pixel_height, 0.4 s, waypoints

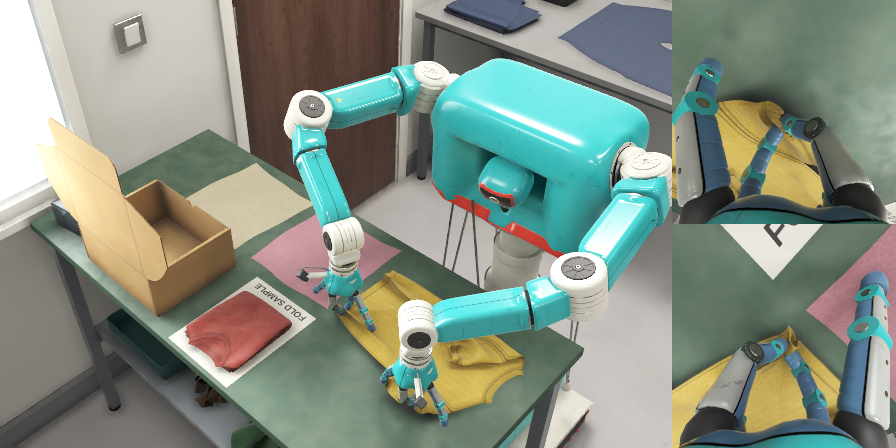R -19 1238 1172, -2 100 -1, 69 3 72, 0, tips 0 -4 123, 85 0 117, 0 8 122, -85 0 117. L 117 1222 911, 0 100 -1, -69 0 -72, 0, tips 0 3 123, 75 0 122, 0 -8 121, -76 0 122. Base. Camera 1257, -2 64 76, 100 3 0

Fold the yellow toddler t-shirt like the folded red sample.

R344305028495500506500t500531470i500500500m500460458r500500500 L419385066499501502501t500468471i500500500m500539461r500500500 B500500500
